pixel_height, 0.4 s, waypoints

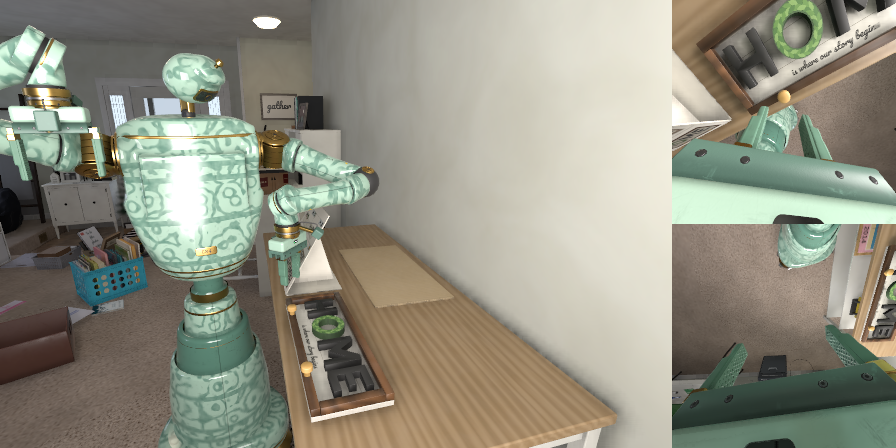R -532 89 667, 0 100 0, 91 0 41, 110. L -127 402 847, 1 100 0, -47 1 -88, 44. Base. Camera 548, 0 29 96, 100 1 0

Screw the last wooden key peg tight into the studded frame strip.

done
